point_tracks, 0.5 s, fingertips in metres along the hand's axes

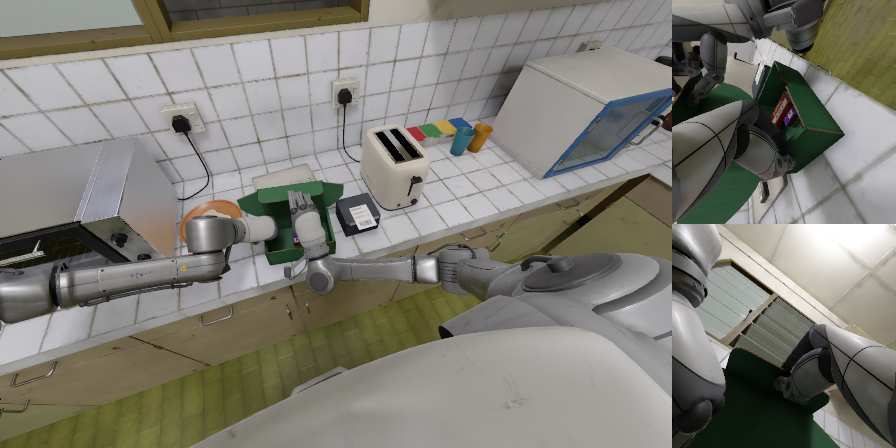R -117 -77 661, -35 -75 56, 0 -60 -80, 0, tips 17 43 132, 18 56 134, 7 48 68, -12 46 60. L -212 37 764, -16 14 98, -95 26 -19, 0, tips 16 -38 134, 19 -57 135, 7 -49 67, -12 -47 60. Base. Head -23 53. Camera 694, 0 -60 -80
0: (303.7, 228.7, 0.594)
1: (291.7, 196.9, 0.669)
2: (290.6, 191.8, 0.653)
3 thumb: (0.017, 0.043, 0.132)
4 index: (0.018, 0.056, 0.134)
5 middle: (0.007, 0.048, 0.068)
6 ring: (-0.012, 0.046, 0.060)
10: (261.5, 230.9, 0.646)
11: (263.2, 236.0, 0.762)
12: (269.7, 234.3, 0.766)
13 thumb: (0.016, -0.038, 0.134)
14 index: (0.019, -0.057, 0.135)
15 middle: (0.007, -0.049, 0.067)
16 ring: (-0.012, -0.047, 0.060)
base: (0.000, 0.000, 0.000)
head: (-0.401, 0.921)

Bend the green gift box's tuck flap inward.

0: (302.7, 221.0, 0.581)
1: (291.0, 193.3, 0.665)
2: (289.8, 187.5, 0.650)
3 thumb: (0.017, 0.042, 0.132)
4 index: (0.018, 0.057, 0.134)
10: (260.0, 231.3, 0.648)
11: (262.9, 236.3, 0.763)
12: (269.7, 234.8, 0.767)
13 thumb: (0.016, -0.037, 0.134)
14 index: (0.019, -0.058, 0.135)
head: (-0.400, 0.921)
